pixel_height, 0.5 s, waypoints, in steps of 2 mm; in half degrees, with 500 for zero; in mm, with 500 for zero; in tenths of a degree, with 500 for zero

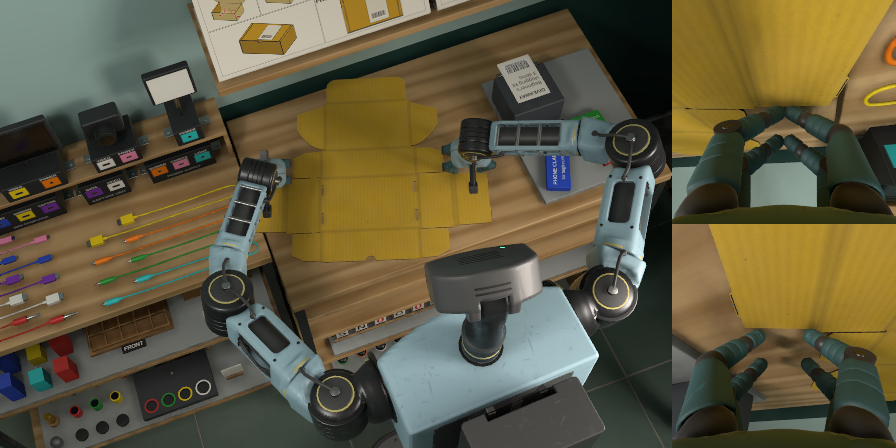R 161 1663 1024, 0 94 35, -100 0 -1, 38, tips 18 -27 131, 19 28 131, -19 27 131, -19 -27 131. L -270 1661 1016, -1 83 55, -100 0 -1, 0, tips 18 9 129, 19 -6 128, -19 -7 129, -19 7 129. Base. Camera 2504, -7 88 47, 100 8 0

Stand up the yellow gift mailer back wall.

R476166419500487500503t501498500i500500500m500501500r500500500 L280195420488487499500t501494497i500509496m500510495r500490495
